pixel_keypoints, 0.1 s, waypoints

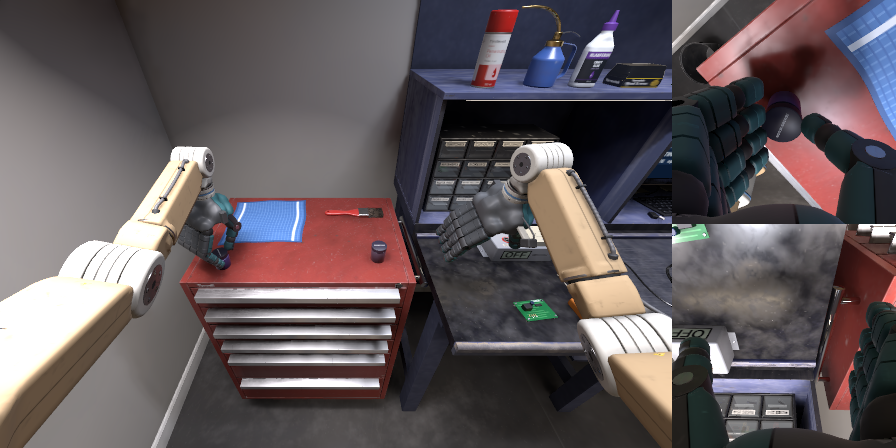R 389 48 715, 1 62 79, -100 0 0, 156, tips 0 -96 181, 43 93 184, 14 93 184, -14 93 184, -43 93 184. L -342 73 776, -3 82 57, 55 -46 69, 37, tips 0 32 180, 43 -30 183, 14 -31 183, -14 -31 183, -43 -30 183. Camera 594, 0 -79 -61

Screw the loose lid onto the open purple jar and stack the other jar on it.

R664481502675525501610524500t500500500i500500500m500500500r500500500l500500500 L374488502391535491376543517t500473490i500512497m500512497r500512497l500512497
